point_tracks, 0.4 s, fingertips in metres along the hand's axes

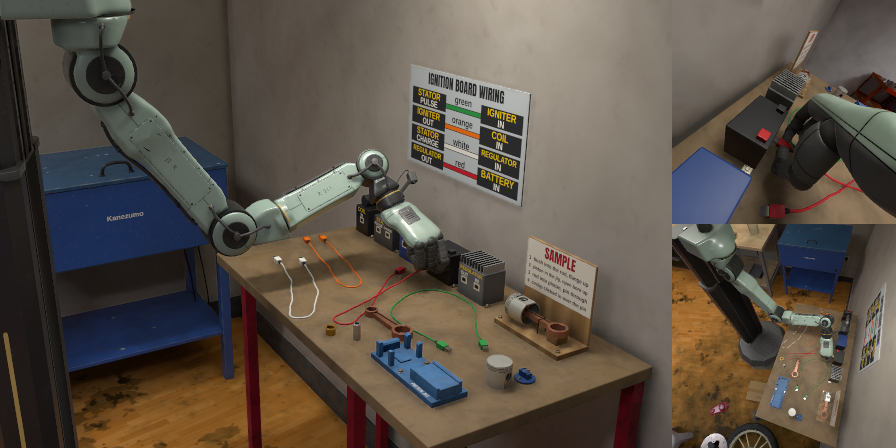R 206 105 1760, 20 89 40, 55 24 -80, 0, tips 25 42 128, 25 68 130, 8 54 76, -13 51 67. Base. Camera 734, 0 -94 -35
0: (420.0, 221.9, 1.711)
1: (425.7, 269.3, 1.768)
2: (431.6, 271.9, 1.752)
3 thumb: (0.025, 0.042, 0.128)
4 index: (0.025, 0.068, 0.130)
5 middle: (0.008, 0.054, 0.076)
6 ring: (-0.013, 0.051, 0.067)
base: (0.000, 0.000, 0.000)

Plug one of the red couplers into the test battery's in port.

0: (416.1, 222.7, 1.707)
1: (422.0, 270.1, 1.764)
2: (427.8, 272.8, 1.748)
3 thumb: (0.026, 0.063, 0.117)
4 index: (0.029, 0.049, 0.118)
5 middle: (0.008, 0.054, 0.075)
